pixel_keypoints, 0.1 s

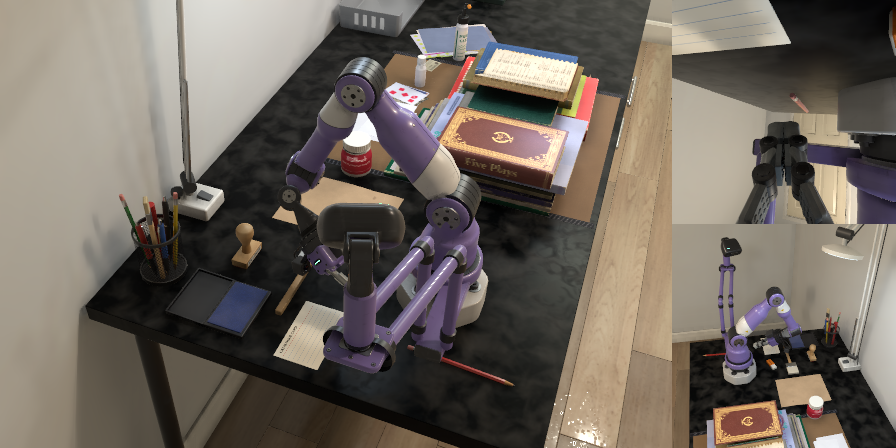R 50 125 1211, 60 80 -6, 63 -42 66, 0. Camera 950, 0 -75 -66

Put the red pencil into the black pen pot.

R496545476535646480550622493
